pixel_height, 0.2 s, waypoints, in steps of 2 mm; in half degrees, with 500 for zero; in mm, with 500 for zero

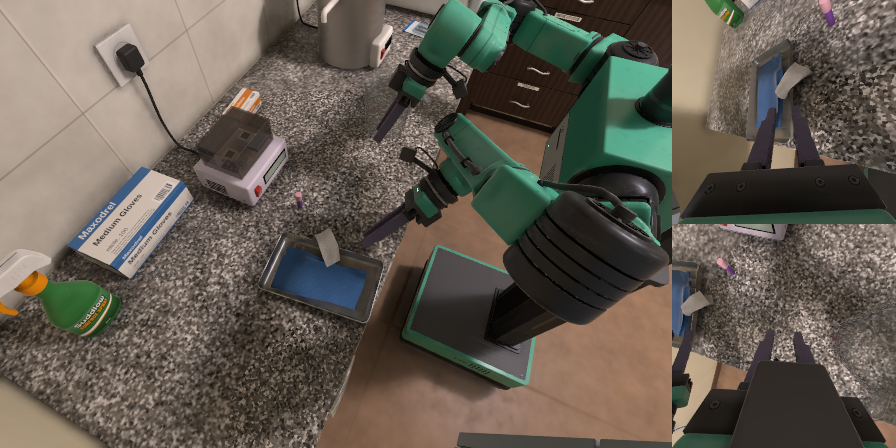R 98 513 540, -40 91 -7, 23 17 96, 28. L 65 563 308, -73 63 -27, 18 56 81, 22. Camera 1485, 0 86 52, 100 0 0

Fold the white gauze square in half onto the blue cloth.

R380130486 L363235458481523499503
